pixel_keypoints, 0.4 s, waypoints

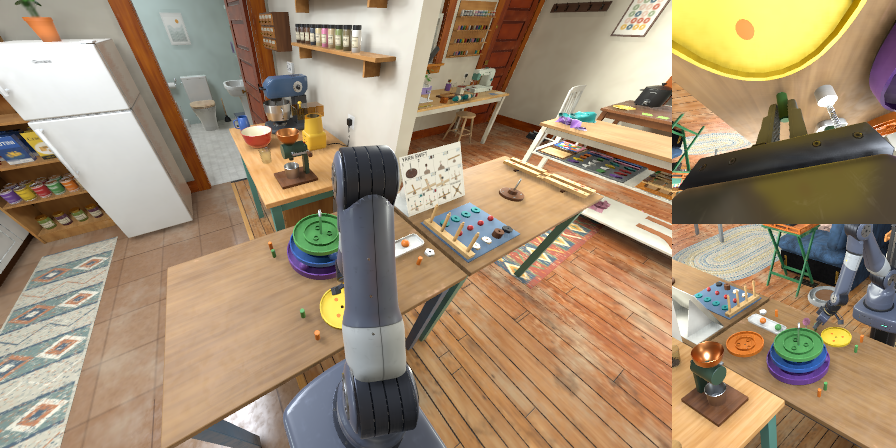R 122 227 809, 39 45 81, -62 -52 59, 14. Base. Head -30 42. Camera 749, 0 -74 -67

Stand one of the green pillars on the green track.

R487530454507555452504549445 B500500500
